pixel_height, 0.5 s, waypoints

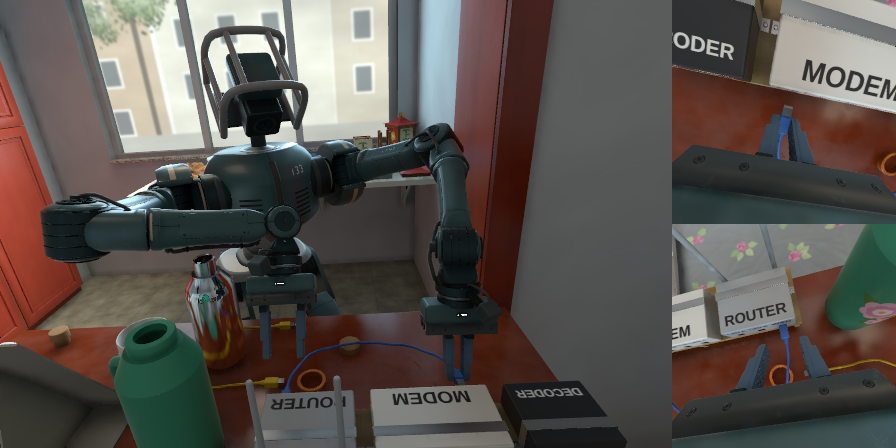R -110 405 473, 0 84 -54, -100 0 1, 44. L 172 462 467, -2 97 -25, -100 -2 2, 14. Base. Camera 533, -2 37 93, 100 6 0

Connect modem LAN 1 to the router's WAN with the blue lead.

R283349127 L457372072510500499487
